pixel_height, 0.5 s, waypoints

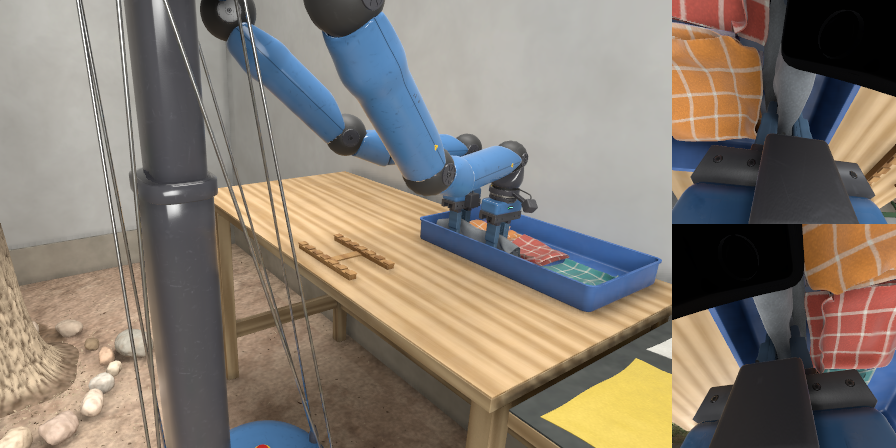R 397 440 1129, -4 100 1, 84 3 55, 19. L 331 442 1231, -1 100 -4, -84 -3 -55, 20. Base. Camera 478, 0 32 95, 100 -1 0

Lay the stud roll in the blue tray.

R492246037504499495495 L456232036505500494494
